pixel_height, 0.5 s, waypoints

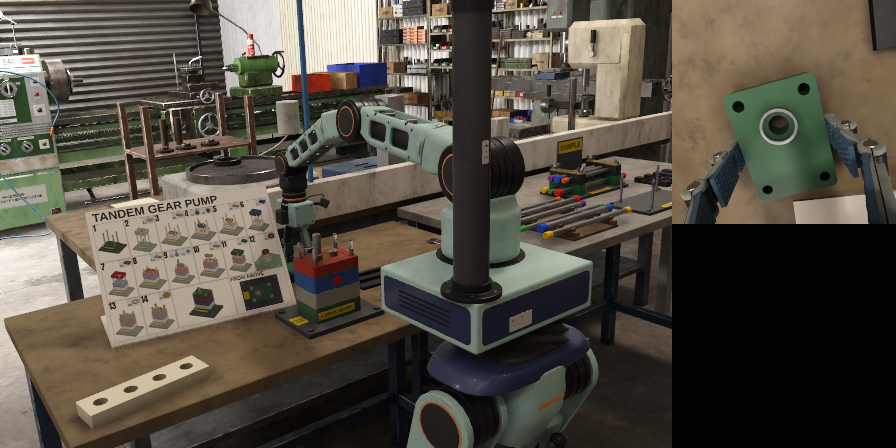R -129 586 1657, 0 100 0, 56 0 -83, 86. Base. Camera 608, -1 27 96, 100 5 0

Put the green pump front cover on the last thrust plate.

R299244091500528500490 B500500500
